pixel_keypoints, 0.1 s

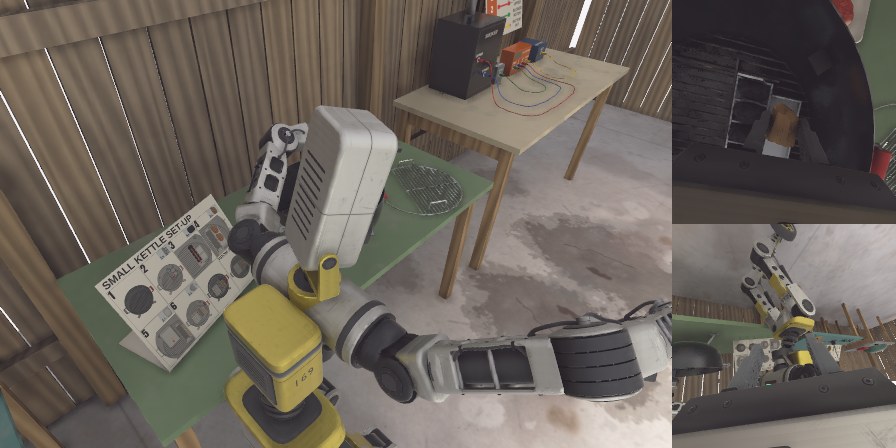R 397 266 796, -72 49 49, -8 64 -76, 59. L 13 -148 1481, -22 59 78, 71 -45 54, 37. Base. Camera 1773, 0 -77 -64

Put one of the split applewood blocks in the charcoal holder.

R777677500 L511405508505440500501443514
